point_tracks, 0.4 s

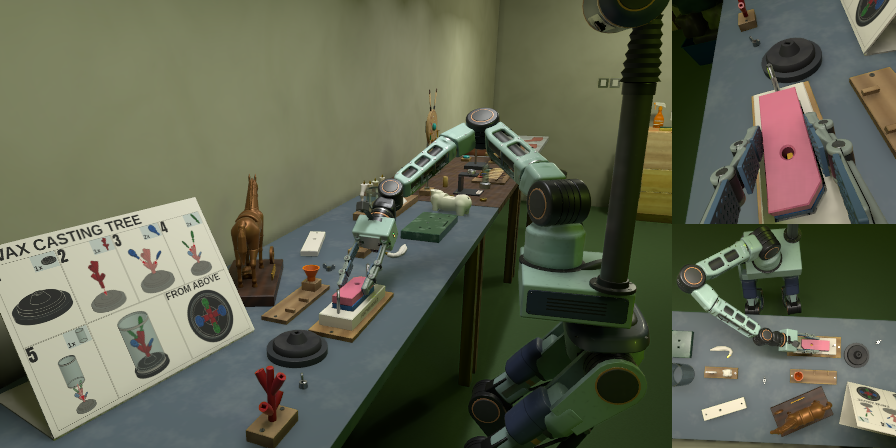R 45 135 1274, -35 75 -56, -90 -11 41, 47. Base. Camera 554, -1 -96 -27
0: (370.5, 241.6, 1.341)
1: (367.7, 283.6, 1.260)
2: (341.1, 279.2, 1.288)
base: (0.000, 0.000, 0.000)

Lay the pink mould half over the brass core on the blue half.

0: (370.5, 241.7, 1.341)
1: (370.8, 284.2, 1.257)
2: (338.2, 278.8, 1.291)
